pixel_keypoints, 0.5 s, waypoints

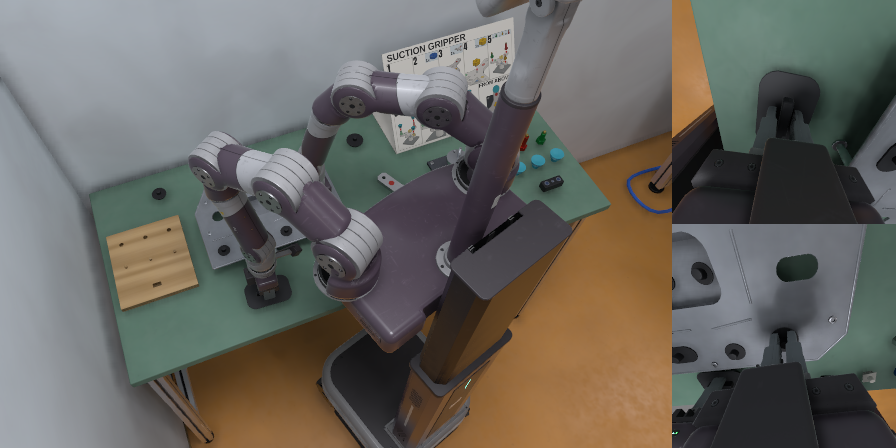R -63 -29 1541, -1 53 85, 90 -36 23, 11. L -175 168 1481, 0 54 84, -31 -80 51, 23. Base. Camera 1365, 0 -53 -85

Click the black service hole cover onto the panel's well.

R473445504471485505479482503 L426563501429585501434607501 B500500500
